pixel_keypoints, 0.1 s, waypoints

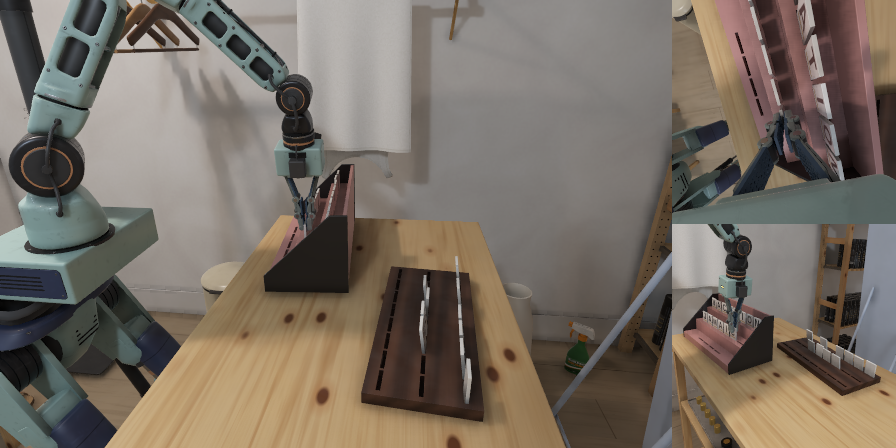R -68 -8 956, 4 86 51, 100 0 -8, 4. Base. Camera 482, -3 -92 -38

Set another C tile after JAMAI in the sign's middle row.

R466424502466496501473497502 B500500500
